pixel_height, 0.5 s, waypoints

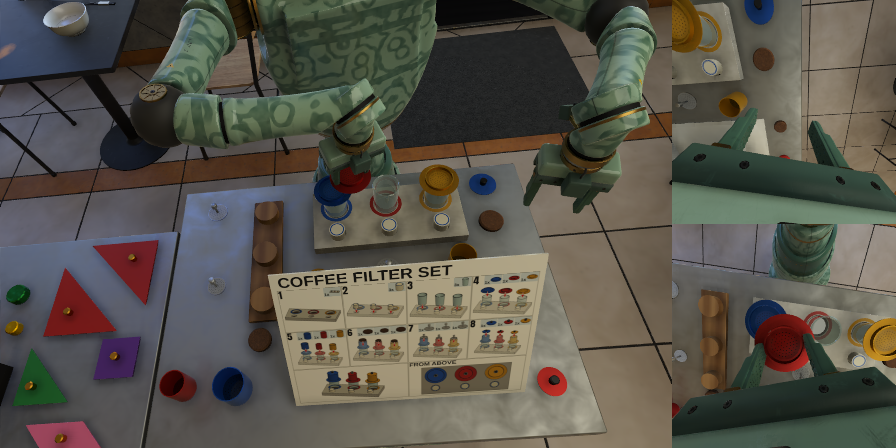R -31 656 516, -9 98 19, 91 1 41, 53. L 328 641 414, 0 100 1, 97 0 -24, 72. Base. Camera 838, -8 85 52, 100 9 0

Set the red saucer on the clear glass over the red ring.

R368178161500500499492 L552201197 B500500500
